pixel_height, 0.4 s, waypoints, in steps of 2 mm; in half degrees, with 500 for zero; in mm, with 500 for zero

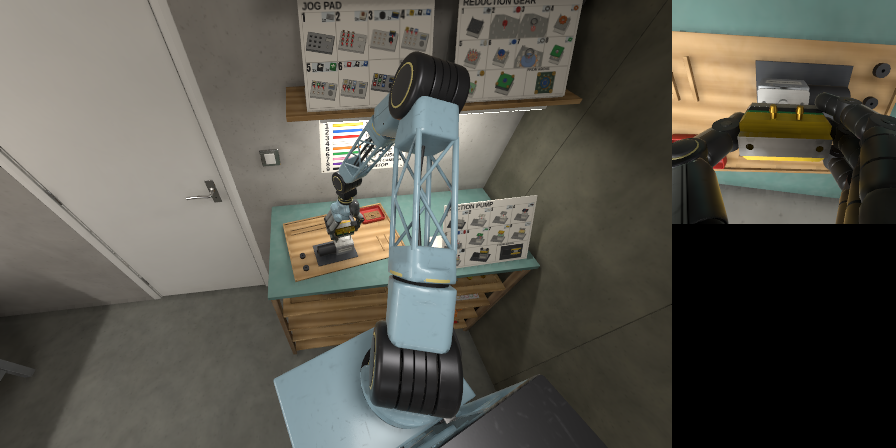R 34 879 737, -2 100 -1, -96 -2 -29, 79, tips 0 -52 176, 30 43 178, 0 51 178, -30 44 178. Camera 1916, 0 75 66, 100 0 0

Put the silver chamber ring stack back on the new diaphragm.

R343230515500500499485t500512499i500494499m500494500r500492499
